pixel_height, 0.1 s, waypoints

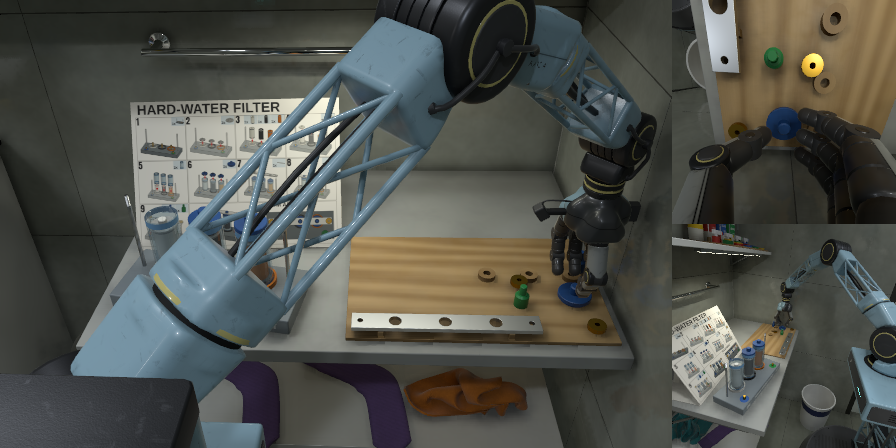R 407 716 837, 0 100 1, 6 -1 100, 32, tips 0 -28 176, 30 26 178, 0 26 178, -30 26 178. Base. Camera 780, -2 58 82, 100 3 0

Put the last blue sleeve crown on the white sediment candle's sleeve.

R578277058500502500494t500505499i500498500m500498500r500498500 B500500500
